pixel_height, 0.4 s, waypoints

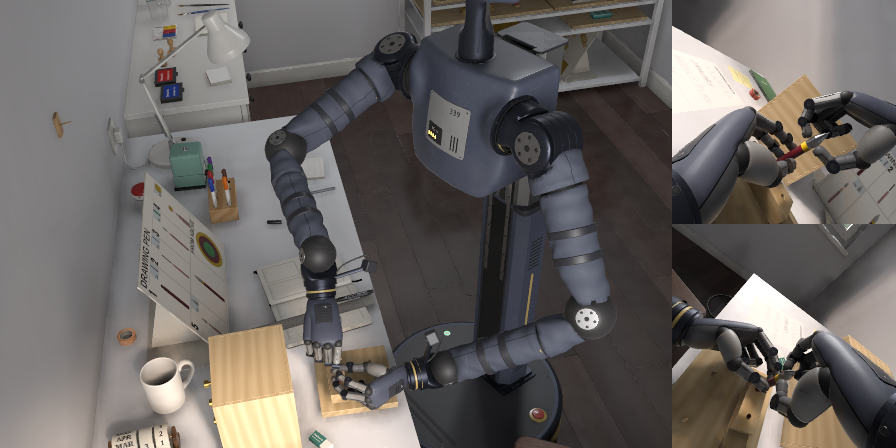R -77 1149 1002, 0 100 -6, 6 -6 -100, 5, tips 19 33 106, 18 61 108, 6 44 69, -10 41 63, -22 40 57. L -69 1180 998, -91 0 41, 41 0 91, 6, tips 15 -34 124, 26 -55 125, 2 -55 125, -10 -42 57, -20 -38 54. Base. Camera 1268, -4 62 78, 100 6 0

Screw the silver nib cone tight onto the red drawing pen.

R334360119500500500497t488502500i511497500m500500500l500500500 L338372088500500500494t503469486i495515493m503517491r500500499l501499500 B500500500
